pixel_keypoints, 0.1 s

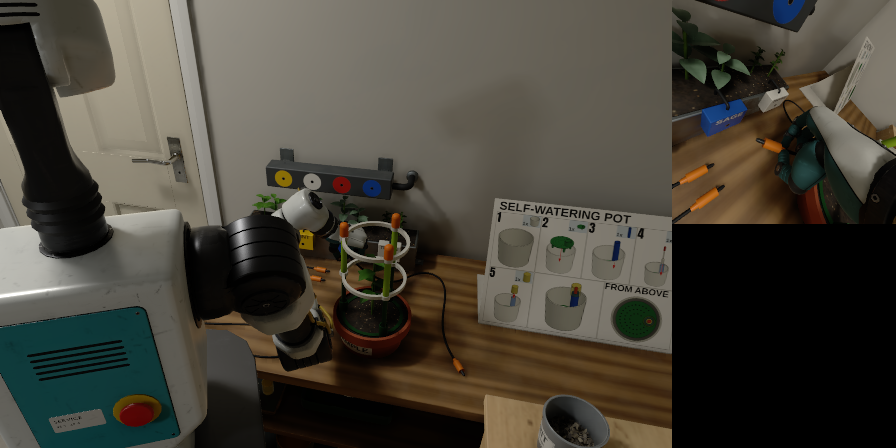R 38 89 1201, 6 79 61, 96 -21 17, 0, tips 17 37 106, 19 53 108, 6 45 63, -10 43 56, -22 42 51. Base. Camera 823, 0 -84 -54

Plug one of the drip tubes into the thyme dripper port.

R525507512525562514535560510t502512494i502489493r500499500l500500500 B500500500
